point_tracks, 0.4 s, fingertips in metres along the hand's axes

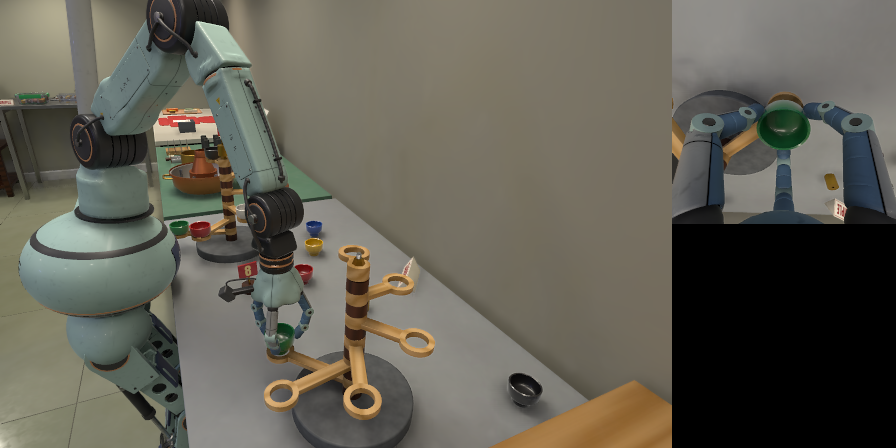R -106 212 753, -2 92 38, 11 -38 92, 50, tips 0 -33 146, 30 16 146, -28 15 146. Base. Camera 595, 2 -92 -40
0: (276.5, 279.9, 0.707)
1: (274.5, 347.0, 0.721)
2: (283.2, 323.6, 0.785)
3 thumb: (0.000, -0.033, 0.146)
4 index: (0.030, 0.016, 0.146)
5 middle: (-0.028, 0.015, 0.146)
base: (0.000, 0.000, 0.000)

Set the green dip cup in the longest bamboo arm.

0: (277.1, 287.6, 0.714)
1: (276.0, 351.4, 0.734)
2: (282.8, 332.6, 0.785)
3 thumb: (0.000, -0.023, 0.143)
4 index: (0.017, 0.007, 0.142)
5 middle: (-0.018, 0.009, 0.143)
